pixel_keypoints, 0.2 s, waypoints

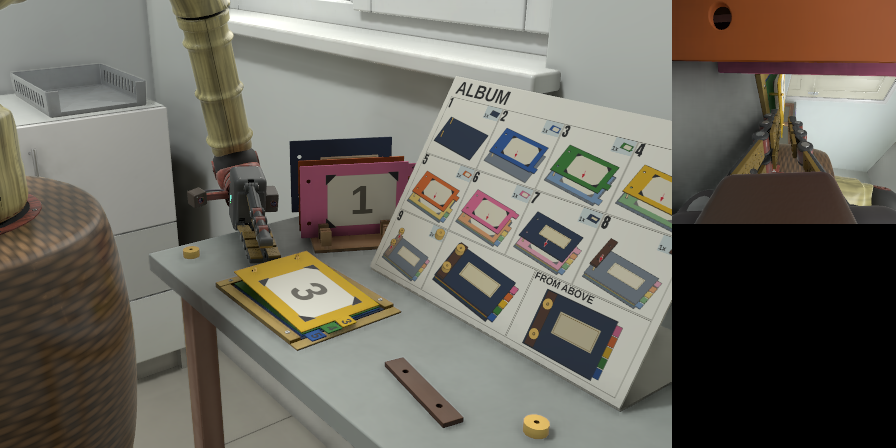R -104 31 1060, 26 49 -84, 9 -87 -48, 13. Base. Camera 452, 0 -93 -37

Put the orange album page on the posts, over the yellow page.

R415473497428545497429516497 B500500500
